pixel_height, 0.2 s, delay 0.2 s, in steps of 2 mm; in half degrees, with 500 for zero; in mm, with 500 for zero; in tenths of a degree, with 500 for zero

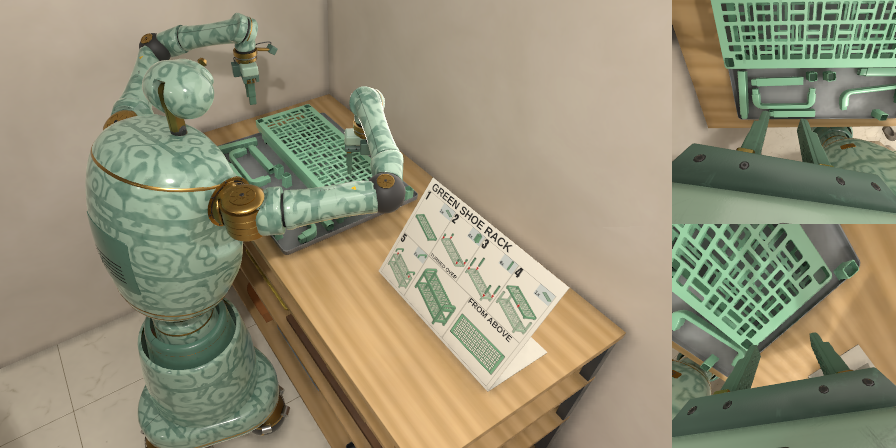R 72 866 1163, -1 100 -1, 100 1 3, 70. L -268 775 1417, 0 100 0, 30 0 -95, 40. Base. Camera 1825, -1 68 73, 100 1 0

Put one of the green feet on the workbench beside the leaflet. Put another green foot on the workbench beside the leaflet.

R396158479501472499470 L257107510500562500500
